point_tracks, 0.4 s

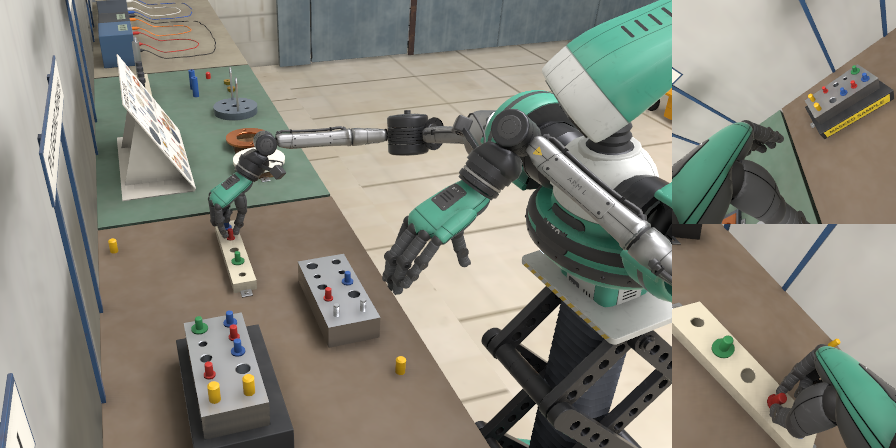R -247 17 1585, -2 87 50, -85 24 -46, 3, tips 15 33 124, 16 59 126, 7 43 74, -10 40 66, -21 39 60. L 129 62 958, 0 86 52, 93 -19 32, 96, tips 15 12 123, 21 -106 124, 4 -106 125, -13 -107 122, -28 -104 102. Base. Camera 880, 0 -86 -52
0: (225.9, 184.0, 1.525)
1: (233.4, 228.9, 1.590)
2: (224.2, 231.4, 1.579)
3: (0.015, 0.033, 0.124)
4: (0.016, 0.059, 0.126)
5: (0.007, 0.043, 0.074)
6: (-0.010, 0.040, 0.066)
7: (-0.021, 0.039, 0.060)
10: (433.7, 192.0, 0.896)
11: (462.9, 258.6, 0.977)
12: (389.6, 275.7, 0.940)
13: (0.015, 0.012, 0.123)
14: (0.021, -0.106, 0.124)
15: (0.004, -0.106, 0.125)
16: (-0.013, -0.107, 0.122)
17: (-0.028, -0.104, 0.102)
base: (0.000, 0.000, 0.000)

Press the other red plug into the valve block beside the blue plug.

0: (227.3, 177.3, 1.512)
1: (234.2, 223.0, 1.577)
2: (226.2, 225.1, 1.568)
3: (0.016, 0.042, 0.121)
4: (0.017, 0.047, 0.122)
5: (0.007, 0.043, 0.071)
6: (-0.010, 0.040, 0.063)
7: (-0.021, 0.039, 0.057)
10: (433.6, 192.1, 0.896)
11: (462.8, 258.7, 0.977)
12: (389.5, 275.8, 0.940)
